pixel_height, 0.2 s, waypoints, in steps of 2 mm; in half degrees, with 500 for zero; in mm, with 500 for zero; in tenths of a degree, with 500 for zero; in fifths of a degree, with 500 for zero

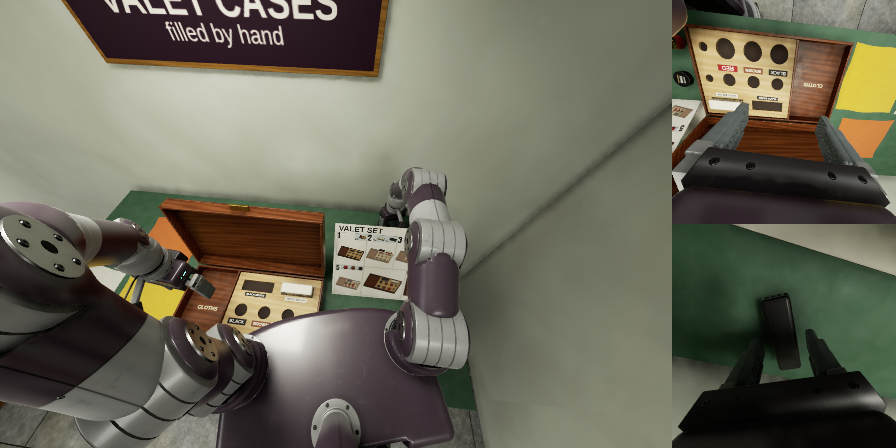R 232 815 560, 0 100 0, -94 0 -33, 59. L -361 544 188, -1 100 1, -98 -1 21, 94. Base. Head -8 55. Camera 1669, 0 82 57, 100 0 0

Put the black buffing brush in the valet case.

R387226420501499500500 L189287563 B500500500
